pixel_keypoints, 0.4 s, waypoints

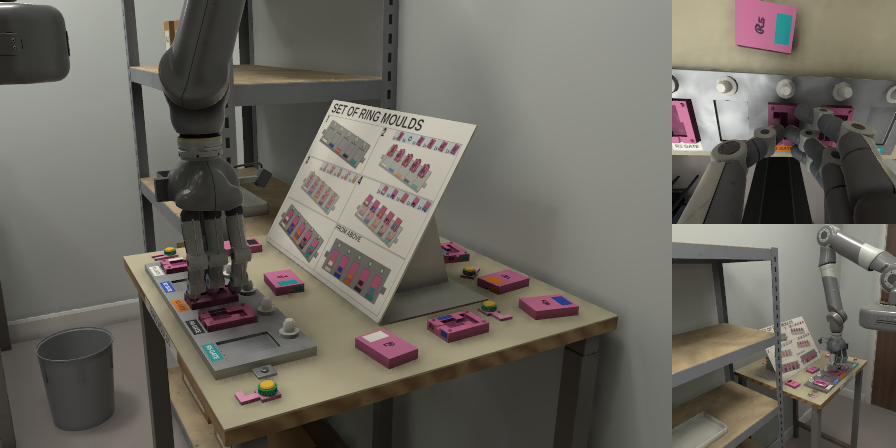R -182 77 898, 2 97 26, 46 22 -86, 0, tips 0 -10 176, 30 23 178, 0 10 179, -30 22 178. Base. Camera 376, 0 -96 -28

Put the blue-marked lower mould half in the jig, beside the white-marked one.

R372435492373549514384568470t500469499i500517500m500522499r500518500 B500500500
